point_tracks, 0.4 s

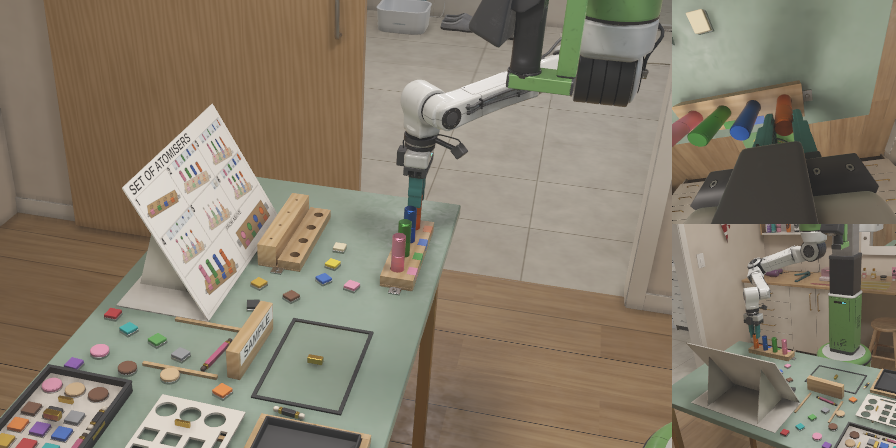R 174 -56 1947, -2 87 50, 26 -47 84, 26. Base. Camera 1804, 2 -87 -49
0: (418.9, 146.5, 1.887)
1: (413.2, 201.8, 1.927)
2: (417.1, 192.3, 1.966)
base: (0.000, 0.000, 0.000)

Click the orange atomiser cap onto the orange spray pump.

0: (418.5, 147.7, 1.888)
1: (414.1, 200.4, 1.939)
2: (415.8, 196.1, 1.956)
